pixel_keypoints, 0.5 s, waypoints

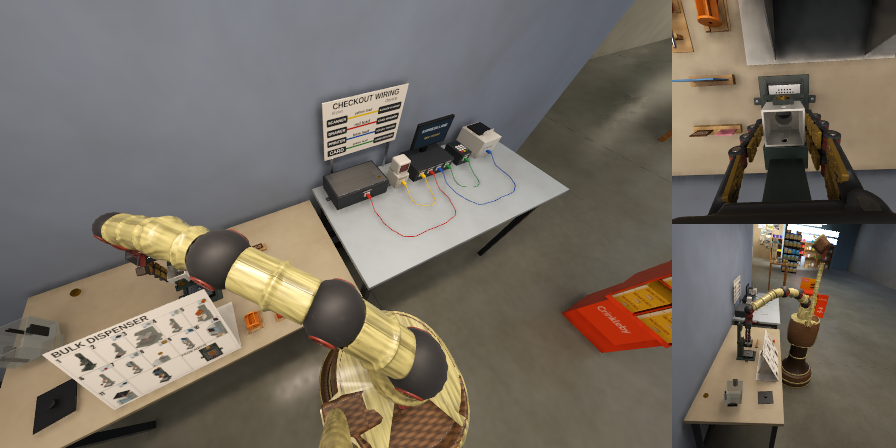R -583 170 817, 0 58 82, -90 35 -25, 59. Base. Camera 1716, 1 -58 -81

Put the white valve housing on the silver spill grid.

R322548514352564511333575514
